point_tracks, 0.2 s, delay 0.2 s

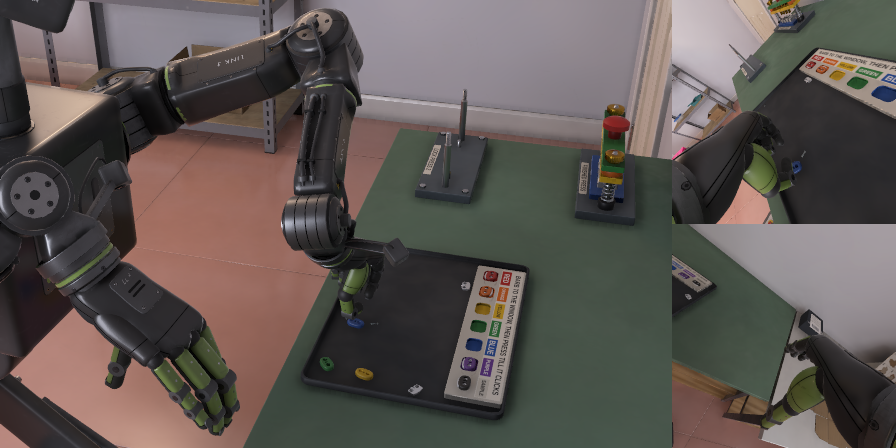R -154 155 861, 0 86 51, 94 17 -28, 96, tips 15 -12 123, 21 106 124, 4 106 125, -13 107 122, -28 104 102. L 36 115 1293, 2 84 53, -45 48 -75, 10, tips 17 -29 107, 18 -65 108, 6 -44 74, -10 -41 66, -21 -39 60. Base. Camera 789, 0 -86 -52
0: (156.6, 283.6, 0.799)
1: (114.6, 376.4, 0.877)
2: (226.2, 404.0, 0.844)
3: (0.015, -0.012, 0.123)
4: (0.021, 0.106, 0.124)
5: (0.004, 0.106, 0.125)
6: (-0.013, 0.107, 0.122)
7: (-0.028, 0.104, 0.102)
10: (361.0, 233.5, 1.229)
11: (356.5, 311.5, 1.282)
12: (365.6, 299.7, 1.304)
13: (0.017, -0.029, 0.107)
14: (0.018, -0.065, 0.108)
15: (0.006, -0.044, 0.074)
16: (-0.010, -0.041, 0.066)
17: (-0.021, -0.039, 0.060)
base: (0.000, 0.000, 0.000)

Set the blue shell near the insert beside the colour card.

0: (155.9, 283.3, 0.799)
1: (114.3, 376.3, 0.877)
2: (225.8, 403.8, 0.844)
10: (344.3, 243.4, 1.224)
11: (339.6, 321.6, 1.276)
12: (349.5, 309.7, 1.298)
13: (0.018, -0.029, 0.107)
14: (0.017, -0.064, 0.108)
15: (0.006, -0.044, 0.073)
16: (-0.010, -0.041, 0.065)
17: (-0.022, -0.039, 0.060)
